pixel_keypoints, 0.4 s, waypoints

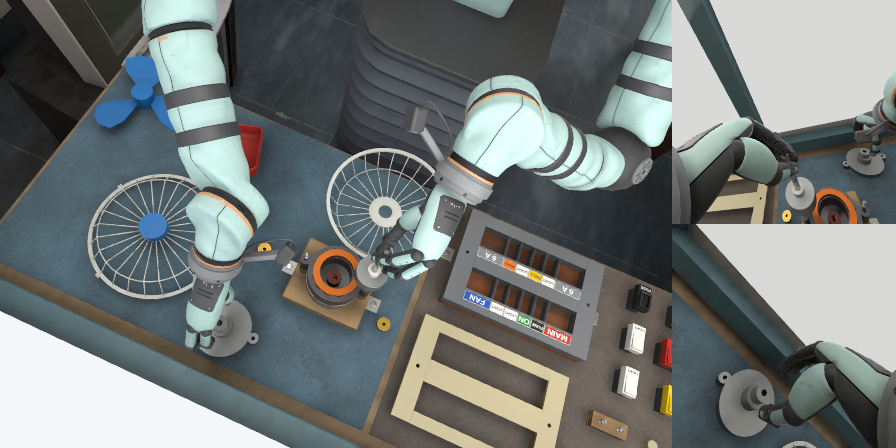R -170 135 654, -11 36 93, -41 84 -37, 45, tips 12 10 104, 20 68 106, 5 68 105. L 57 37 561, -59 35 73, 3 -89 45, 0, tips 13 -34 104, 20 -44 105, 5 -48 105. Base. Camera 756, 11 -36 -93

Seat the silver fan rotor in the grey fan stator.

R367615501t500500500i500500500m500500500 L580479547514521542514543542t501489496i499502499m499509496 B500500500
